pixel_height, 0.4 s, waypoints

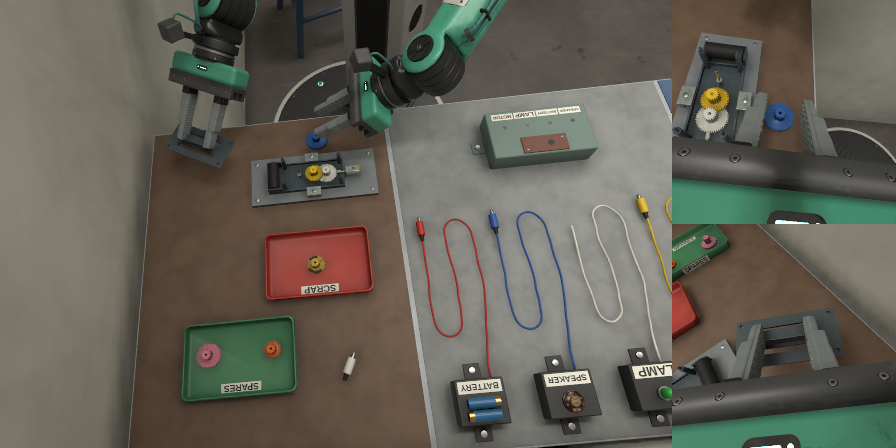R -266 597 398, -32 56 -77, -92 1 39, 39. L -64 630 443, -82 57 -2, -2 1 100, 34. Base. Camera 691, -6 93 37, 100 7 0

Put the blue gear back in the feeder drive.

R196136094500500500490 L319122053500500500491 B500500500
